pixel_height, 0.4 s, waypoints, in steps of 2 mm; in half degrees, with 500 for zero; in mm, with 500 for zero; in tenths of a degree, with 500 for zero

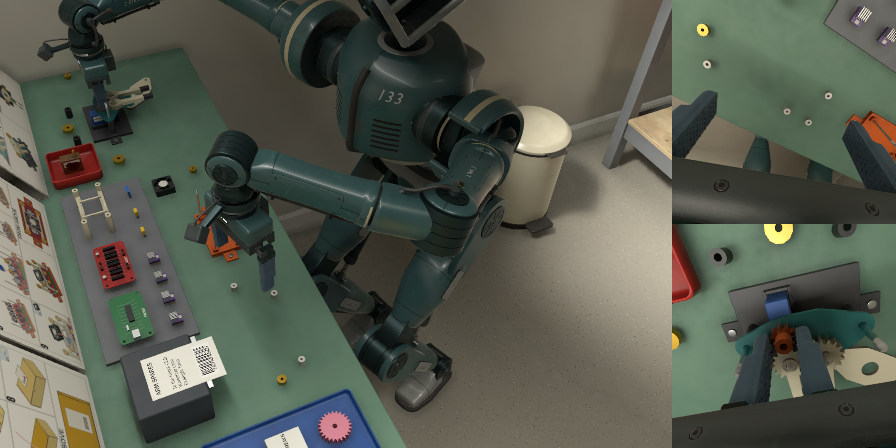R -496 949 1281, -1 100 0, -43 0 90, 22. L -130 848 737, 0 100 0, -66 0 75, 110. Base. Camera 1839, 1 72 69, 100 -2 0

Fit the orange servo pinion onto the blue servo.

R098094453 L243259495
